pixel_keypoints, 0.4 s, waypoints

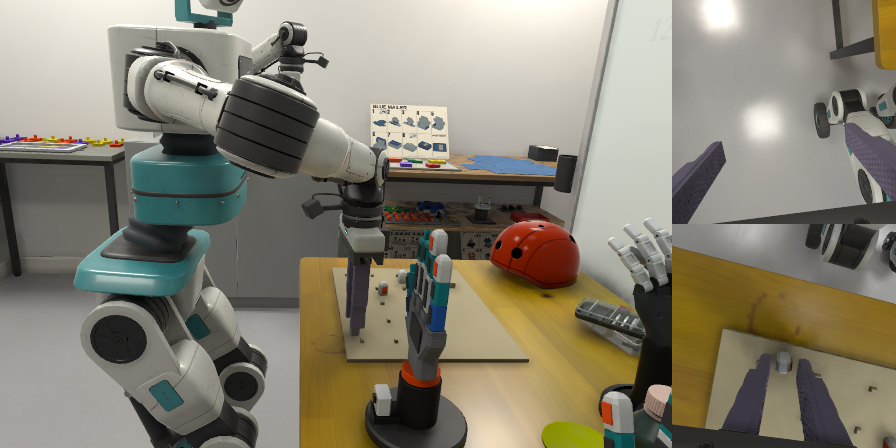R 33 157 821, -5 96 29, -17 -29 94, 28. L -126 -250 1334, -5 96 29, 5 29 -95, 128. Base. Camera 432, 5 -96 -29

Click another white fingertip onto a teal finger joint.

R521546504519648521516639488 L455298500 B500500500
